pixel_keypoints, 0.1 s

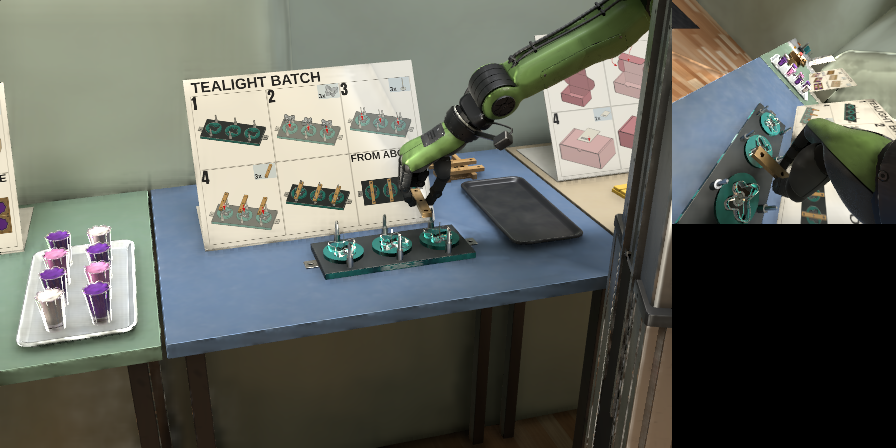R 143 -42 1356, 0 75 66, -99 7 -8, 5, tips 15 32 124, 16 61 125, 6 44 72, -10 40 64. Base. Camera 648, -3 -90 -44

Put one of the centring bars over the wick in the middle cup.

R589373499589461499577461499t500502499i500498500m500500500r500500500 B500500552
